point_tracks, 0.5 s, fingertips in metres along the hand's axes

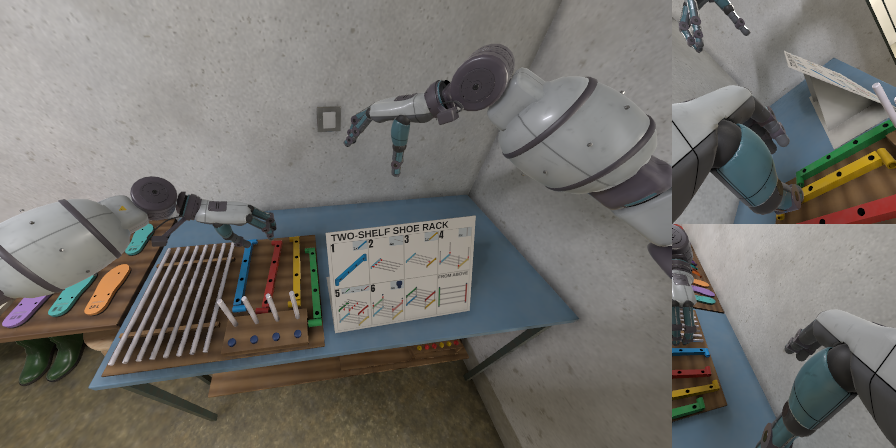R 91 -172 572, -22 57 79, -76 -60 23, 119, tips 21 -14 152, 30 130 154, 6 130 155. L -226 40 665, 33 56 76, -92 38 12, 56, tips 22 -19 153, 30 -96 155, 6 -96 154. Base. Head -7 43. Camera 690, 0 -73 -69
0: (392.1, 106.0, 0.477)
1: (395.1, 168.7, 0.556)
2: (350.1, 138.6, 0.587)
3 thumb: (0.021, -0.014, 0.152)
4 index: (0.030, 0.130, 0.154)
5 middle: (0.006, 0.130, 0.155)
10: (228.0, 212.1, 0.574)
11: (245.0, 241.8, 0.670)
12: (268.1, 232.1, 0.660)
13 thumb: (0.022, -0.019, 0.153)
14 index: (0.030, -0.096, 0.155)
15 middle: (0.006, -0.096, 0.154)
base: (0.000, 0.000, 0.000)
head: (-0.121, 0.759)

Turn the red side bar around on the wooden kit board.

0: (392.3, 106.0, 0.477)
1: (395.2, 168.7, 0.556)
2: (350.2, 138.5, 0.588)
10: (246.1, 210.9, 0.595)
11: (251.9, 242.5, 0.679)
12: (269.3, 240.9, 0.677)
13 thumb: (0.022, -0.029, 0.152)
14 index: (0.030, -0.081, 0.154)
15 middle: (0.006, -0.084, 0.154)
